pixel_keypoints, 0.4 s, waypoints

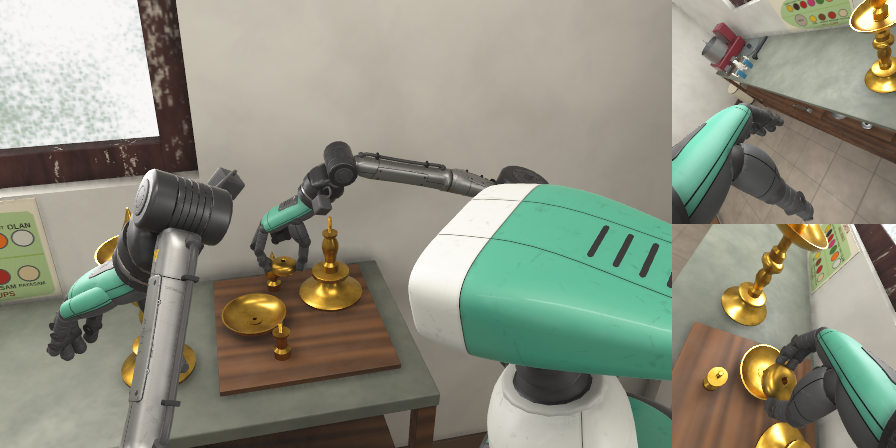R -95 72 1104, 2 87 49, -99 -4 10, 42, tips 16 19 124, 24 75 125, 6 76 125, -10 42 56, -22 42 51. L -217 132 639, 1 87 50, 94 17 -31, 96, tips 15 12 123, 21 -106 124, 4 -106 125, -13 -107 122, -28 -104 102. Base. Camera 1568, -1 -87 -50

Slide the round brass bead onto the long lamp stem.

R478378572493463570469462568t502523495i498489498m500489497r500499501l500500500 L274542499 B500500500
